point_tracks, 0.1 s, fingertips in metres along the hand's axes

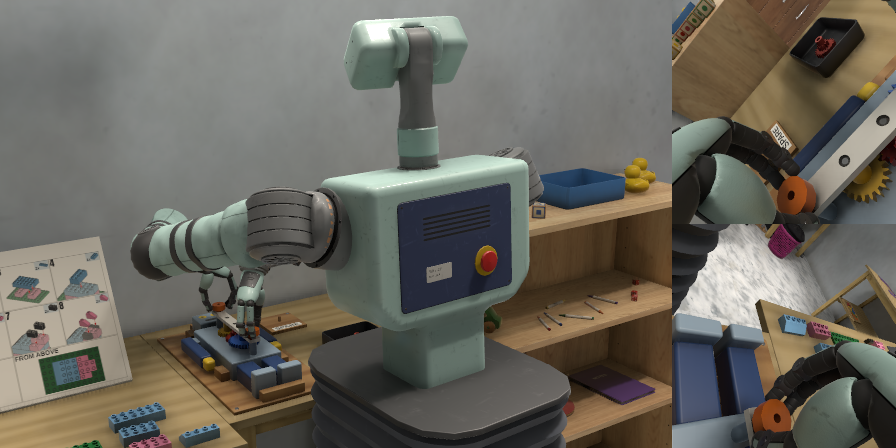R -165 209 1712, 2 96 27, -31 26 -92, 20, tips 13 23 104, 21 54 105, 5 55 105. L -250 172 1850, 2 96 26, -88 14 -46, 30, tips 13 -18 104, 21 -60 105, 4 -60 105. Base. Camera 754, -2 -96 -27
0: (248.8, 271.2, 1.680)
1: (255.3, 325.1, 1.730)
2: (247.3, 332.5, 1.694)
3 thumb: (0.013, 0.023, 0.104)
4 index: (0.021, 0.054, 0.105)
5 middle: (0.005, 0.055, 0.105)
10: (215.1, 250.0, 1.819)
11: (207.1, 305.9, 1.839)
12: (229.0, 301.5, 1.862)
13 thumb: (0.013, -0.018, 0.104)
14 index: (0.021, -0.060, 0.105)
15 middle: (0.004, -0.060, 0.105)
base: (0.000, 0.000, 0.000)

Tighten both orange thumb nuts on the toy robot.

0: (248.8, 271.3, 1.680)
1: (255.9, 326.9, 1.721)
2: (247.1, 330.8, 1.703)
3 thumb: (0.015, 0.043, 0.098)
4 index: (0.019, 0.047, 0.102)
5 middle: (0.005, 0.047, 0.101)
10: (215.0, 249.8, 1.819)
11: (208.9, 306.9, 1.831)
12: (226.7, 300.2, 1.869)
14 index: (0.021, -0.061, 0.105)
15 middle: (0.005, -0.061, 0.105)
